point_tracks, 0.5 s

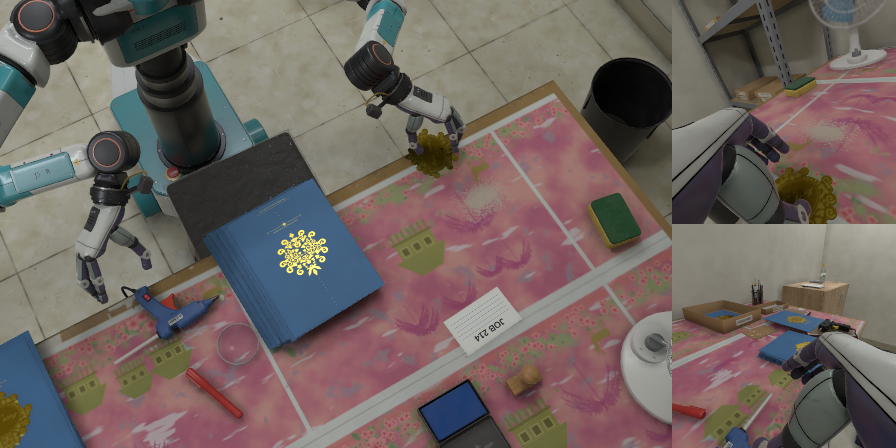R -365 96 1292, 35 79 50, -69 58 -43, 78, tips 14 1 122, 21 94 122, 4 94 123, -13 94 119, -28 94 102. L 202 -155 1503, 21 72 66, -97 6 24, 55, tips 15 -13 122, 21 -83 123, 4 -82 123, -13 -84 119, -28 -85 106. Camera 1365, 0 -39 -92
0: (86.5, 223.5, 1.232)
1: (145.2, 261.6, 1.313)
2: (98.9, 296.5, 1.271)
3: (0.014, 0.001, 0.122)
4: (0.021, 0.094, 0.122)
5: (0.004, 0.094, 0.123)
6: (-0.013, 0.094, 0.119)
7: (-0.028, 0.094, 0.102)
10: (428.6, 95.6, 1.424)
11: (417.5, 147.3, 1.512)
12: (455.0, 143.9, 1.495)
13: (0.015, -0.013, 0.122)
14: (0.021, -0.083, 0.123)
15: (0.004, -0.082, 0.123)
16: (-0.013, -0.084, 0.119)
17: (-0.028, -0.085, 0.106)

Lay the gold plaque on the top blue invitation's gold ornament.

0: (47.4, 215.1, 1.186)
1: (110.7, 255.1, 1.268)
2: (61.5, 291.0, 1.225)
3: (0.015, 0.001, 0.122)
7: (-0.028, 0.094, 0.103)
10: (416.9, 72.3, 1.458)
11: (424.2, 124.8, 1.537)
12: (448.6, 121.3, 1.509)
13: (0.015, -0.020, 0.122)
14: (0.021, -0.070, 0.123)
15: (0.004, -0.070, 0.123)
16: (-0.013, -0.070, 0.119)
17: (-0.028, -0.073, 0.108)
